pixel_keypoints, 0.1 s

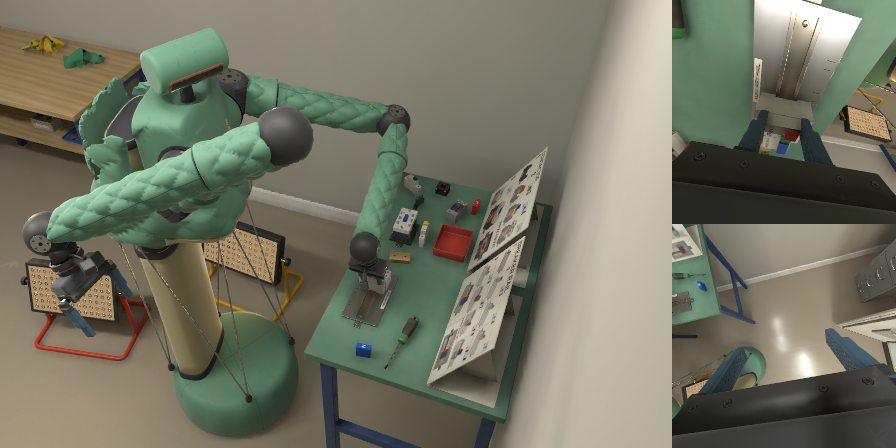R -482 184 1291, 40 79 46, -39 60 -69, 110. L 112 171 1917, 14 49 86, -92 -24 29, 44. Base. Camera 1534, -3 -72 -69

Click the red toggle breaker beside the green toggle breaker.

R240563500292597500253661500 L531553500527575500543582501 B500500500
